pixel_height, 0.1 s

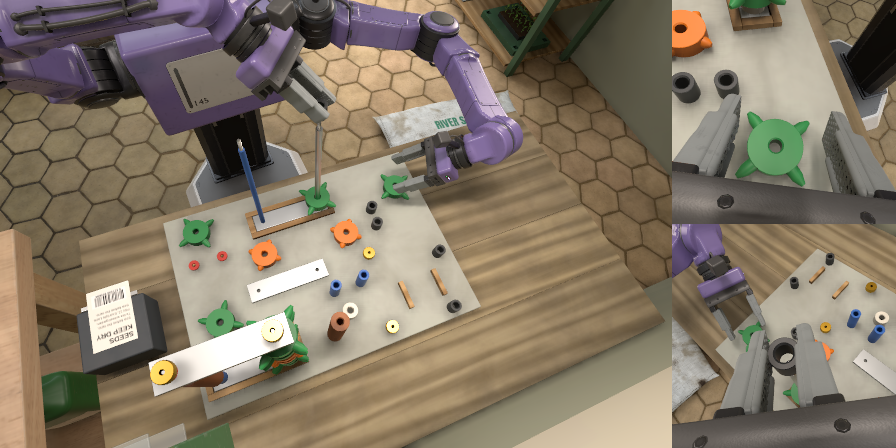R 3 436 386, 72 65 -24, -32 0 -95, 21. L 185 701 438, -77 64 2, 2 0 100, 66. Base. Camera 786, 5 91 40, 100 -6 0

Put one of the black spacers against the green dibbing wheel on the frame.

R320114330500500500479 L396177061
